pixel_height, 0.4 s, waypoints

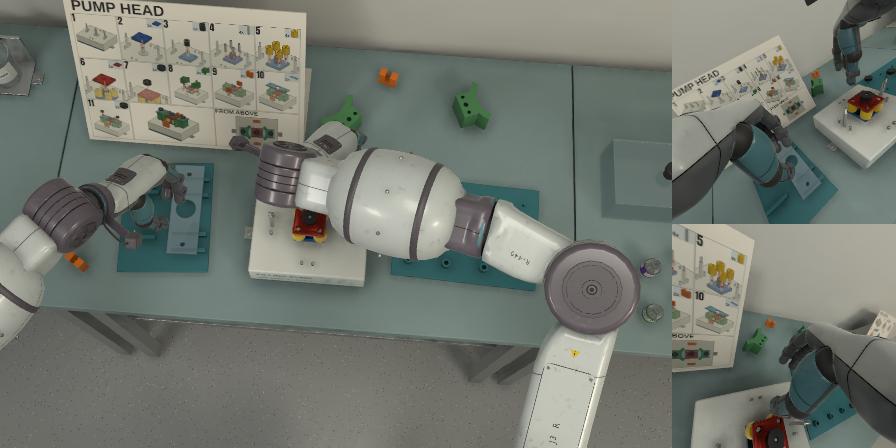R -4 1281 526, 0 100 -1, 66 1 75, 61, tips 21 17 153, 34 99 155, 9 99 155. L -280 1282 457, 19 98 -7, -32 0 -95, 28, tips 22 -34 153, 34 -82 154, 9 -83 155. Base. Camera 1437, 1 95 32, 100 -1 0

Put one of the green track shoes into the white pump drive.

R357109121501505500501t500500500i500501500m500501500 L165206155500500500499t500500500i500500501m500500500 B500500500
